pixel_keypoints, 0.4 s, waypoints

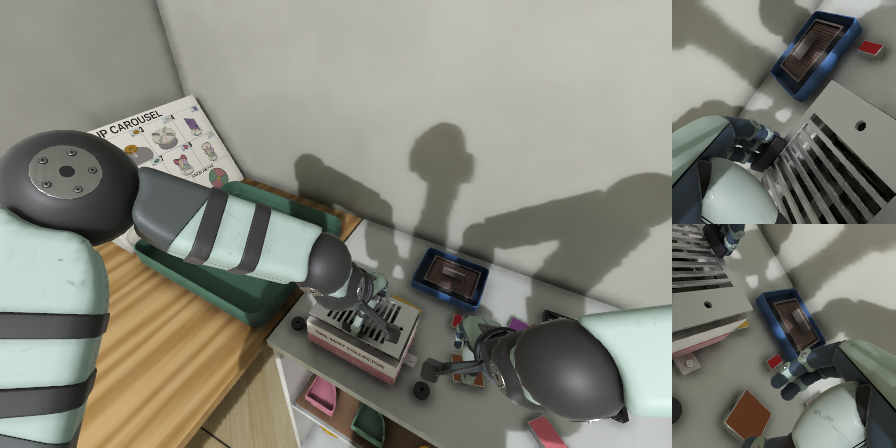R 197 209 482, -1 77 64, 26 -62 74, 42, tips 12 12 105, 20 66 106, 5 66 105, -8 34 55. L 62 159 581, 0 75 66, -51 57 -65, 81, tips 12 19 99, 18 -95 101, 3 -94 104, -10 -94 100. Base. Camera 591, 0 -76 -65

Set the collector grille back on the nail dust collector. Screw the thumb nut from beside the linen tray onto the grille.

R651633500627728504625676497t500500500i500500500m500500500r500500500 L537572520520666518542606517t499482505i500514505m500507501r500503501 B500500500
